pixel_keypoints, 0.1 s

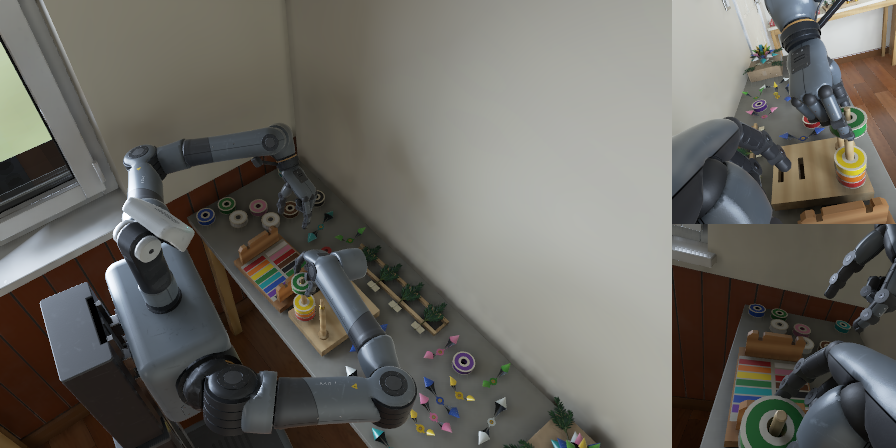R -84 151 1521, -33 68 65, -33 -73 60, 35, tips 16 10 124, 26 78 125, 6 45 64, -14 43 56. L -114 -21 1586, -20 81 55, -83 -44 35, 48, tips 17 -2 124, 28 -90 125, 6 -44 75, -13 -40 67. Camera 1479, -1 -62 -78

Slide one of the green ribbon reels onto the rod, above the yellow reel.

R482549516471602519466583512t503521497i498479496m500500500r500500500 L465432500447478501469496499t500501500i500500500m500499499r500500500
